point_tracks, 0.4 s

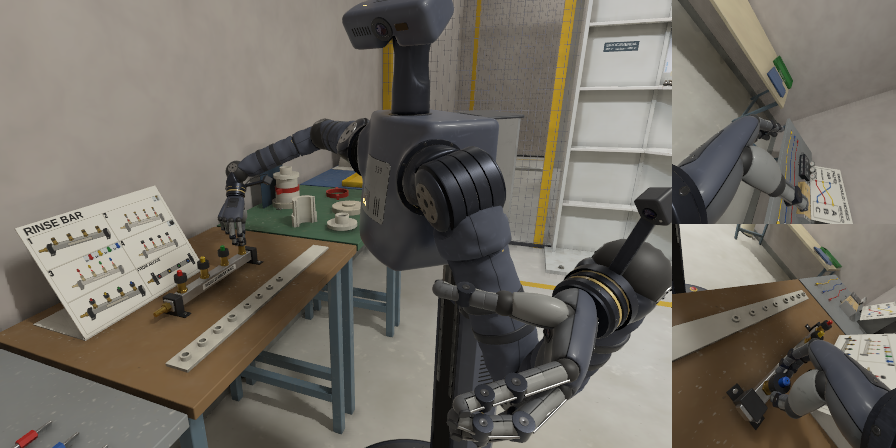R -301 50 1350, 5 94 35, -6 35 -94, 24, tips 15 24 124, 24 63 125, 6 63 125, -10 43 56, -22 42 51. L 99 98 355, -100 -4 4, 6 -63 78, 96, tips 15 12 123, 21 -106 124, 4 -106 125, -13 -107 122, -28 -104 102. Base. Camera 575, -3 -94 -33
0: (234.7, 202.7, 1.308)
1: (241.4, 236.3, 1.371)
2: (237.7, 241.6, 1.330)
3: (0.015, 0.024, 0.124)
4: (0.024, 0.063, 0.125)
5: (0.006, 0.063, 0.125)
6: (-0.010, 0.043, 0.056)
7: (-0.022, 0.042, 0.051)
10: (602.8, 348.3, 0.350)
11: (444.7, 289.1, 0.400)
12: (467.7, 408.5, 0.310)
13: (0.015, 0.012, 0.123)
14: (0.021, -0.106, 0.124)
15: (0.004, -0.106, 0.125)
16: (-0.013, -0.107, 0.122)
17: (-0.028, -0.104, 0.102)
base: (0.000, 0.000, 0.000)

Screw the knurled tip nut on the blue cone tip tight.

0: (234.3, 202.6, 1.310)
1: (242.1, 237.4, 1.363)
2: (236.0, 240.6, 1.339)
3: (0.015, 0.045, 0.118)
4: (0.022, 0.052, 0.122)
5: (0.006, 0.052, 0.120)
10: (602.1, 348.7, 0.350)
11: (443.9, 289.5, 0.400)
12: (466.8, 409.2, 0.310)
